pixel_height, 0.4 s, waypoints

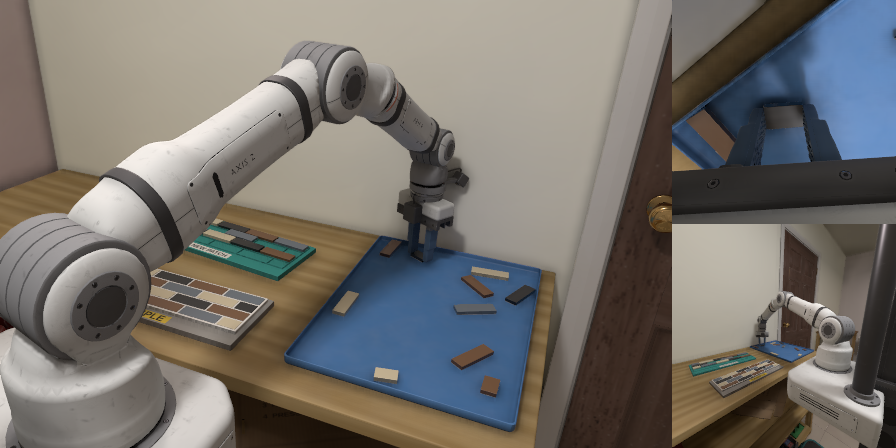R 193 526 1022, 0 100 0, 60 0 -80, 33. Base. Camera 549, 2 42 91, 100 -4 0

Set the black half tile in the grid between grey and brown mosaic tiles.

R408240046500493500469 B500500500
